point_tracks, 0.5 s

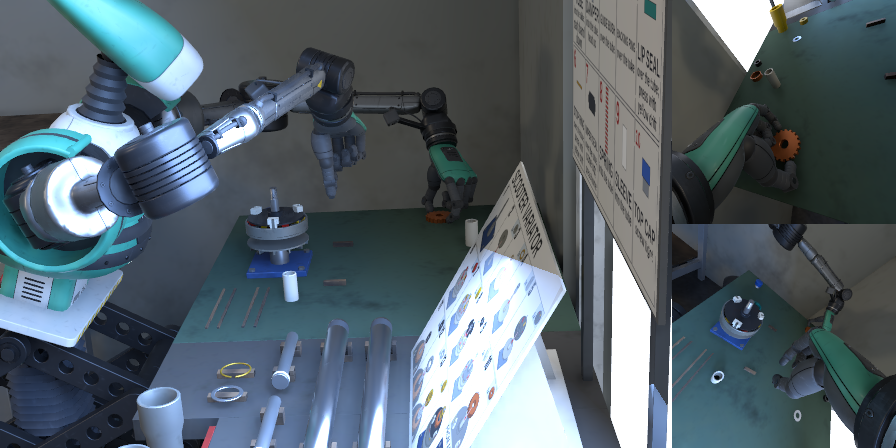R -6 -58 1589, 8 95 31, 8 -32 94, 8, tips 15 30 124, 15 63 126, 7 44 74, -10 40 66, -22 39 60. L 193 -11 1940, -14 97 22, -43 -26 86, 36, tips 15 -12 111, 15 -82 113, 7 -43 74, -10 -40 66, -22 -39 59. Base. Camera 626, -7 -94 -32
0: (324.8, 107.6, 1.551)
1: (330.3, 187.5, 1.576)
2: (331.8, 182.2, 1.602)
3: (0.015, 0.030, 0.124)
4: (0.015, 0.063, 0.126)
5: (0.007, 0.044, 0.074)
6: (-0.010, 0.040, 0.066)
7: (-0.022, 0.039, 0.060)
10: (449.0, 154.0, 1.913)
11: (430.7, 213.3, 1.964)
12: (446.3, 221.0, 1.916)
13: (0.015, -0.012, 0.111)
14: (0.015, -0.082, 0.113)
15: (0.007, -0.043, 0.074)
16: (-0.010, -0.040, 0.066)
17: (-0.022, -0.039, 0.059)
base: (0.000, 0.000, 0.000)

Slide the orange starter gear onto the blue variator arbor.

0: (325.4, 107.5, 1.552)
1: (330.8, 187.3, 1.576)
2: (332.4, 182.1, 1.603)
3: (0.016, 0.030, 0.124)
5: (0.006, 0.044, 0.074)
7: (-0.021, 0.039, 0.060)
10: (449.2, 158.0, 1.916)
11: (433.9, 218.7, 1.956)
12: (443.3, 223.3, 1.928)
13: (0.017, -0.026, 0.105)
14: (0.018, -0.068, 0.106)
15: (0.007, -0.043, 0.072)
16: (-0.010, -0.040, 0.064)
17: (-0.021, -0.039, 0.057)
